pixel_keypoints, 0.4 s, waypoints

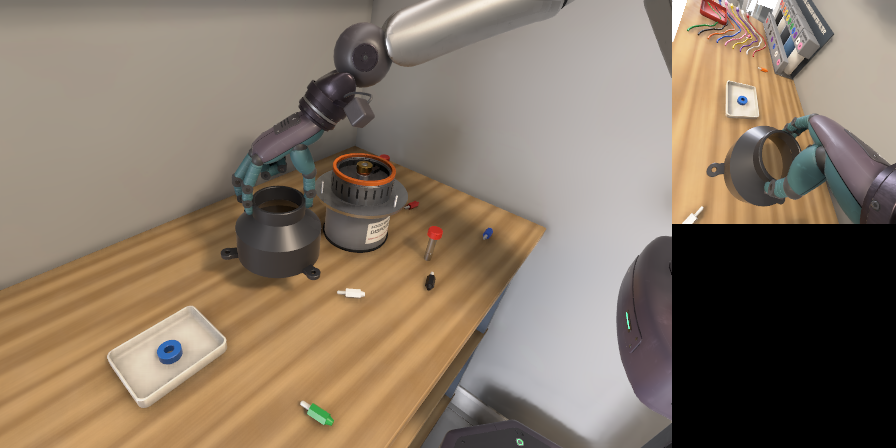R -86 -35 562, -7 80 59, -97 7 -21, 74, tips 15 4 125, 24 93 126, 6 92 125, -10 42 56, -22 42 51. Base. Camera 483, 8 -81 -58

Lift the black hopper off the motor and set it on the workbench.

R437435578463527565414533572t502536495i499480500m500482498r500500500l501500500 B500500500
